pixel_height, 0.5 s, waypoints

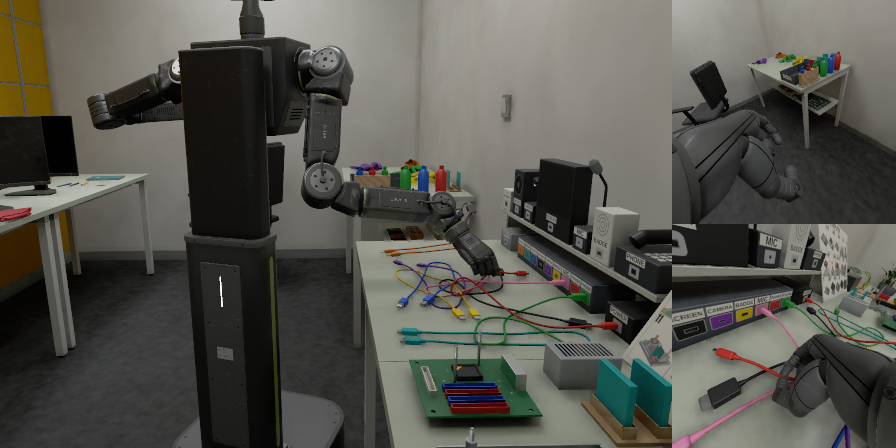R 367 389 1133, 42 90 15, 34 0 -94, 0, tips 15 33 90, 16 44 92, 6 38 53, -9 36 47, -18 35 43. L -374 142 1822, 48 87 -13, -25 0 -97, 20, tips 14 -17 91, 14 -62 91, 5 -36 62, -8 -34 55, -18 -33 50. Base. Camera 404, 0 22 97, 100 1 0

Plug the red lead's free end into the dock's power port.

R489276012500499500501t501506496i501495495m500499504r500500501l500500502 L232150262 B500500500
